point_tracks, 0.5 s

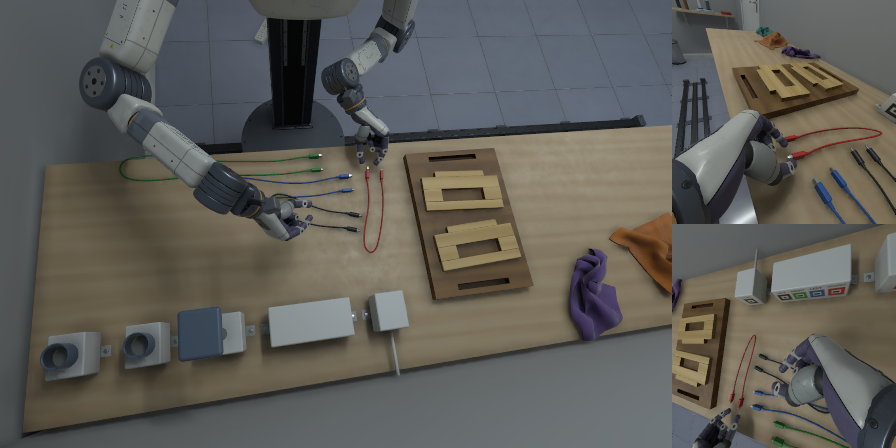R -64 -26 812, 64 -33 70, 3 92 40, 7, tips 15 31 125, 16 63 125, 6 44 74, -10 40 66, -22 39 59. L 90 -172 983, -13 87 48, -99 -9 -10, 11, tips 15 -28 124, 15 -66 125, 6 -43 75, -10 -40 66, -21 -39 60. Base. Camera 907, 13 -29 -95
0: (264.4, 229.3, 0.728)
1: (305.8, 205.3, 0.807)
2: (306.5, 216.7, 0.818)
3: (0.015, 0.031, 0.125)
4: (0.016, 0.063, 0.125)
5: (0.006, 0.044, 0.074)
6: (-0.010, 0.040, 0.066)
7: (-0.022, 0.039, 0.059)
10: (376.6, 113.6, 0.926)
11: (362.8, 158.2, 0.982)
12: (374.3, 159.5, 0.985)
13: (0.015, -0.028, 0.124)
14: (0.015, -0.066, 0.125)
15: (0.006, -0.043, 0.075)
16: (-0.010, -0.040, 0.066)
17: (-0.021, -0.039, 0.060)
base: (0.000, 0.000, 0.000)

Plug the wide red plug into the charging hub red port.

0: (264.3, 229.2, 0.728)
1: (305.7, 205.1, 0.806)
2: (306.5, 216.6, 0.817)
4: (0.015, 0.063, 0.126)
5: (0.006, 0.043, 0.074)
7: (-0.021, 0.039, 0.059)
10: (374.8, 126.2, 0.939)
11: (361.1, 169.5, 0.995)
12: (372.6, 170.6, 0.999)
16: (-0.010, -0.041, 0.065)
